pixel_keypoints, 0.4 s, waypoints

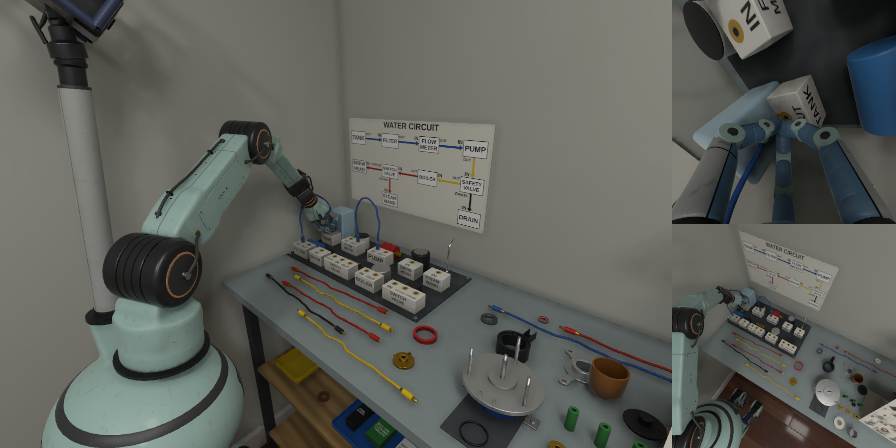R -24 11 1357, 44 59 67, -89 20 41, 0, tips 0 -10 146, 2 1 144, -10 5 145. Base. Camera 590, -5 -93 -38

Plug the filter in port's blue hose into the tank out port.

R478475501495503501491505501t500504500i502501503m502500502 B500500500
